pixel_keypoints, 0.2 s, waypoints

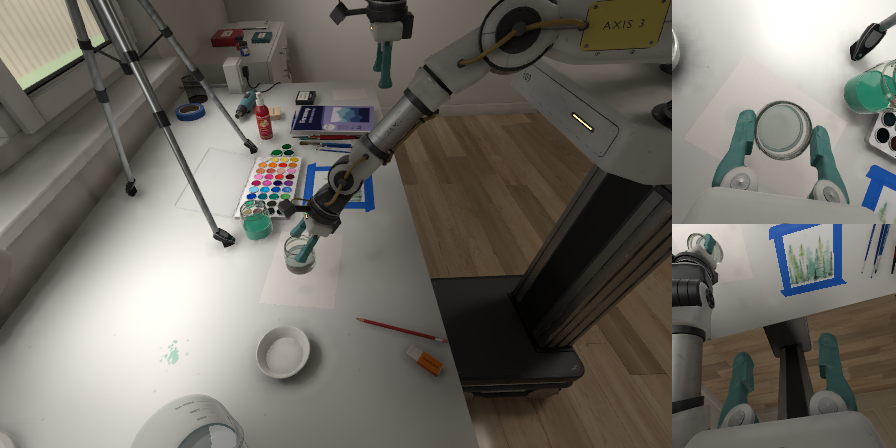R 90 -291 616, 3 71 70, -3 -70 71, 72. L -78 43 686, -52 69 50, -23 -68 70, 59. Camera 581, -3 -71 -70

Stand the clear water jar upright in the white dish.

R550162500548288500542262500 L490456473459502471464537481
